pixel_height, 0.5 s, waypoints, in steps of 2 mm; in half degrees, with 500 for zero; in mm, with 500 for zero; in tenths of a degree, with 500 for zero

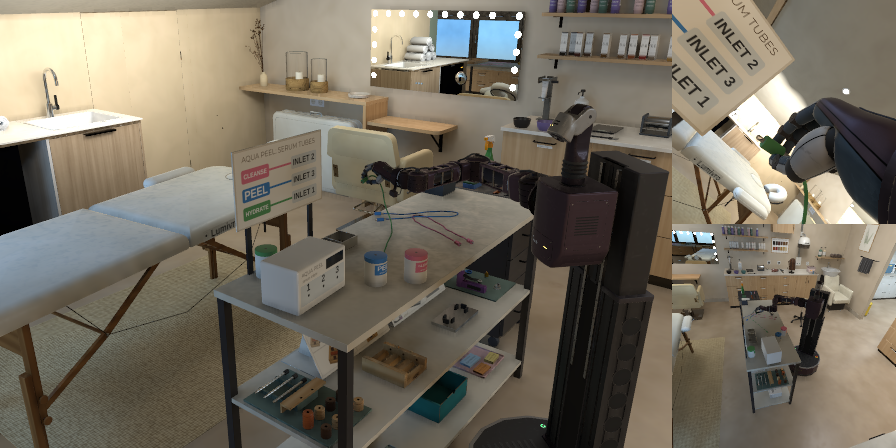R 106 603 2031, -56 59 59, -53 -80 30, 8, tips 13 31 103, 20 53 105, 5 51 104, -8 35 47, -18 35 43. Base. Camera 1713, 0 35 94, 100 0 0

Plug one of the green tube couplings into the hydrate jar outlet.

R365176559506498504492t502516493i498490496m500492496r499501500l501499500 B500500500
